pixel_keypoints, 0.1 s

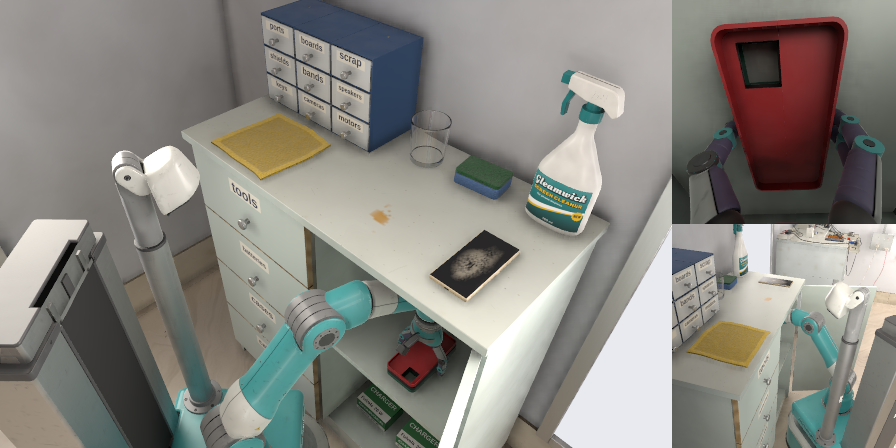R 194 298 1165, 1 75 67, -70 -47 54, 90, tips 0 -53 122, 10 51 123, -10 51 123. Camera 1478, -1 -75 -66

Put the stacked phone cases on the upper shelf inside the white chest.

R589647497604721496564674499t500499500i500500500m500500500
